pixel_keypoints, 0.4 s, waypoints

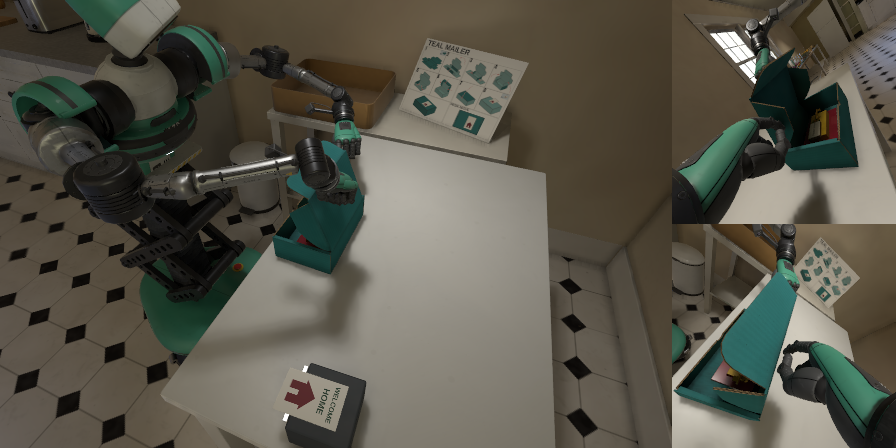R -15 -32 829, -6 73 68, 49 -57 66, 0, tips 33 77 95, 28 110 121, 6 40 64, -10 37 59, -22 38 55. L 18 -168 1065, 3 95 32, -8 -31 95, 0, tips 33 -78 95, 28 -109 122, 5 -40 64, -10 -38 59, -22 -38 54. Base. Camera 1476, 1 -72 -69

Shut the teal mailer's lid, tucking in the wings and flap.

R487412514483481510488475510t500500500m499500500r500500500l500500500 L500358508502419507502420507t501500500i501498499m500500500r500500499l500500500 B500500500
